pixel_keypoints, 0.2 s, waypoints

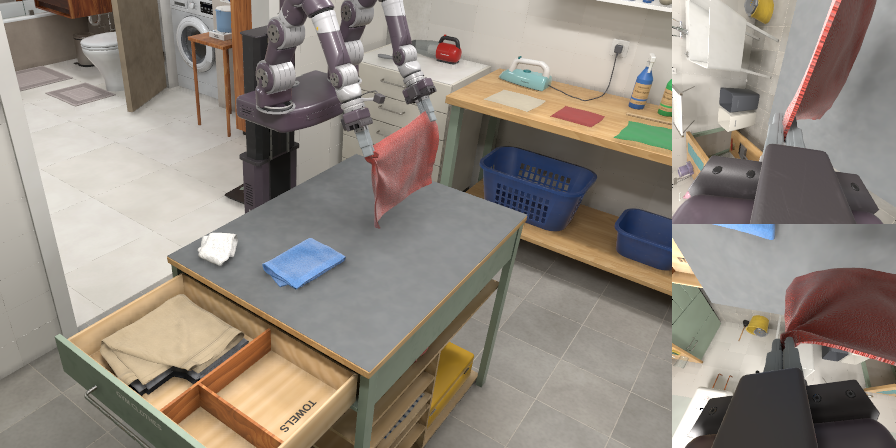R 94 -208 1729, 32 94 13, 37 -25 89, 5. L 308 -344 1961, 37 93 -2, -69 29 67, 7. Base. Camera 1911, 4 -85 -52

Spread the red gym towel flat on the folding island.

R518331500529392497533390502 L579291500590343498595340502 B500500500
